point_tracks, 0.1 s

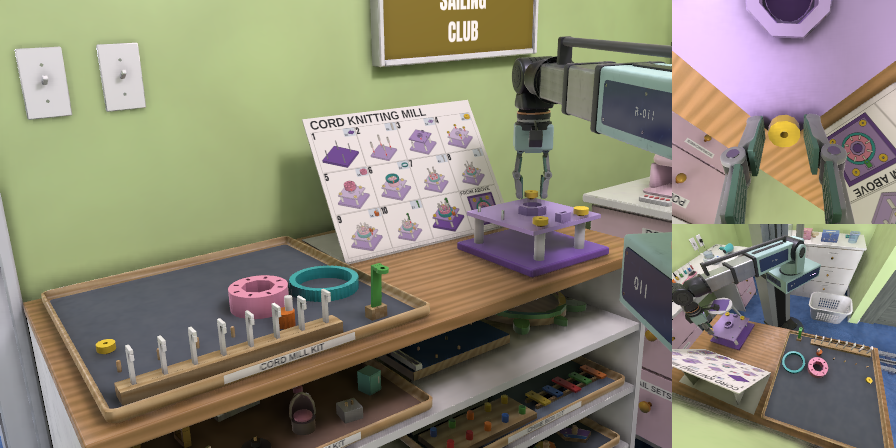R 396 -68 1301, 6 96 28, -98 0 20, 34. Base. Camera 421, -5 -96 -28
0: (532.2, 130.0, 1.268)
1: (544.5, 189.1, 1.296)
2: (516.6, 189.4, 1.307)
base: (0.000, 0.000, 0.000)

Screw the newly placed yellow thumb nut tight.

0: (532.8, 130.1, 1.268)
1: (535.7, 189.3, 1.299)
2: (525.3, 189.4, 1.303)
